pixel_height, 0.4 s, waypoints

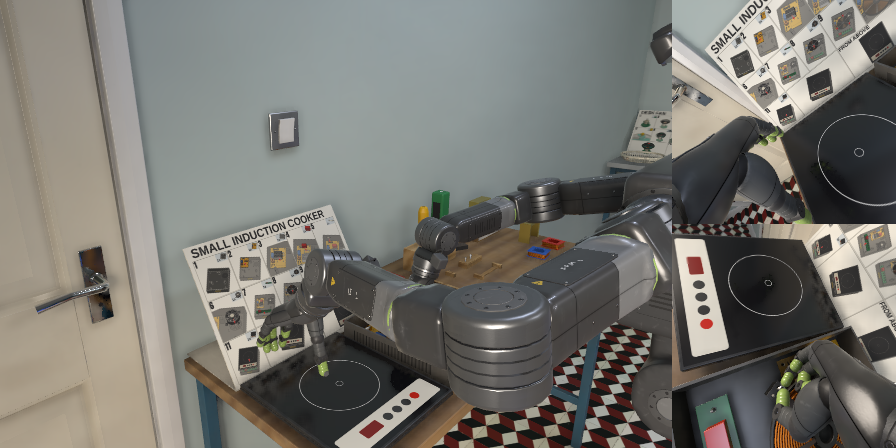R 172 574 927, 34 92 -19, -94 34 -1, 0, tips 17 36 106, 19 54 108, 6 44 67, -10 42 61, -21 40 55. L -71 493 750, 0 100 0, 70 0 -71, 96, tips 15 12 123, 21 -106 124, 4 -106 125, -13 -107 122, -28 -104 102. Base. Camera 627, -1 32 95, 100 2 0

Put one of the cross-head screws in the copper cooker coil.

R420338051500500500500t500502499i500498499m500500500r500500500l500500500 L300354134499501500500 B500500500
